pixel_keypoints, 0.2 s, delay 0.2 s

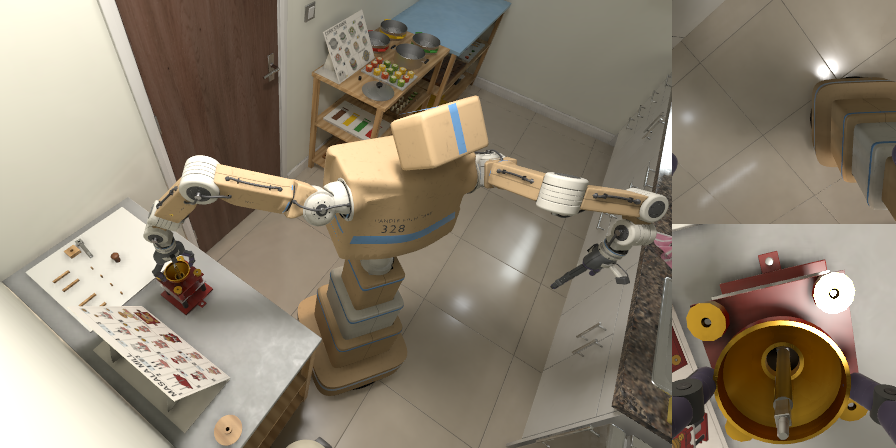R -529 155 1249, -10 60 79, 76 -47 45, 75, tips 0 -47 146, 0 44 147. L 707 162 1108, -10 60 79, -94 21 -28, 126, tips 0 75 146, 0 -74 147. Base. Camera 1305, 10 -60 -79

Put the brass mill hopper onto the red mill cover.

R333539501330578503354558499t500494502i500502503 L763548500717589500754571500
